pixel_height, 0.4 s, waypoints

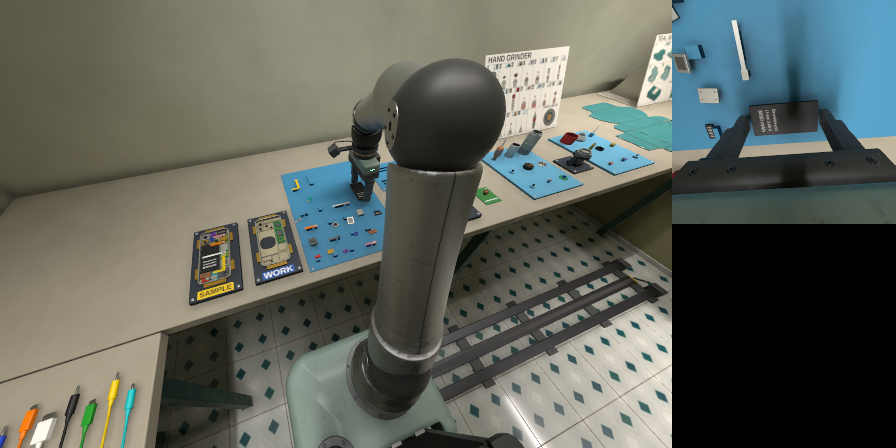R 77 462 541, 0 100 0, -33 0 94, 85. Camera 485, 0 76 65, 100 0 0

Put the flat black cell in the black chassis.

R359187023500500500491
